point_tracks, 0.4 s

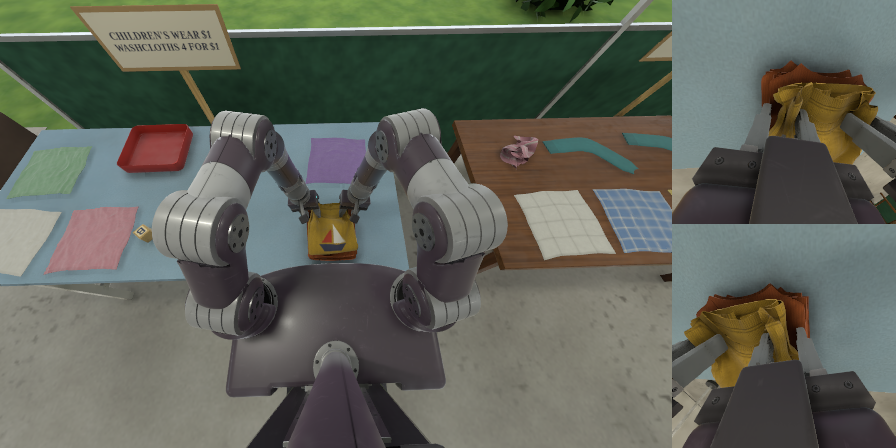R 42 -40 862, -21 41 89, 98 5 20, 36. L -87 -37 862, 21 41 89, 98 -11 -18, 36. Base. Camera 840, 0 -42 -91
0: (355.4, 195.7, 0.755)
1: (338.9, 211.8, 0.856)
2: (353.4, 212.8, 0.868)
10: (300.4, 196.6, 0.756)
11: (318.8, 212.1, 0.857)
12: (304.3, 213.9, 0.868)
base: (0.000, 0.000, 0.000)

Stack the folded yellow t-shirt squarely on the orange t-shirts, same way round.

0: (360.0, 194.8, 0.752)
1: (341.3, 211.1, 0.851)
2: (358.9, 212.3, 0.865)
10: (295.6, 196.0, 0.751)
11: (316.3, 211.4, 0.851)
12: (298.6, 213.7, 0.864)
